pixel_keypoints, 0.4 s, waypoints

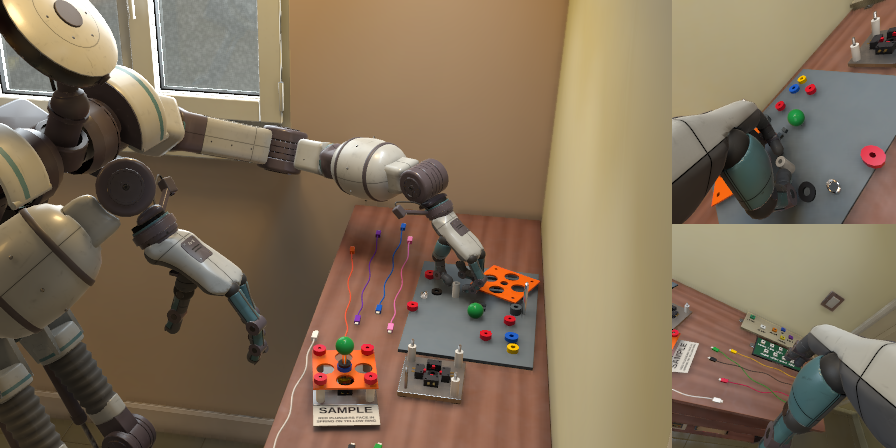R -177 161 1322, -1 89 45, 92 19 -35, 119, tips 21 -14 152, 30 130 154, 6 130 155. L 271 143 2016, -1 89 45, -79 -28 54, 13, tips 24 -35 133, 26 -81 136, 9 -55 92. Base. Camera 1059, 1 -89 -45

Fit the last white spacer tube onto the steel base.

R374556500 L624523500615592499624596501t500495500i501505500m500500500 B500500500
